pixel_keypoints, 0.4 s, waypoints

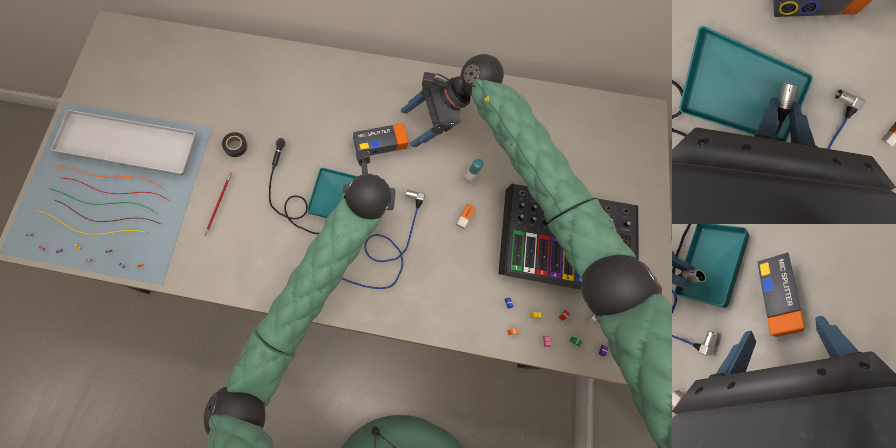R 185 -241 1119, -60 36 72, -19 -93 31, 84. L 77 -63 1080, 7 -5 100, 99 9 -7, 18. Camera 1843, 0 -31 -95

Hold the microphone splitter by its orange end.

R611312501578380501568325501 L555441509552443510543445507
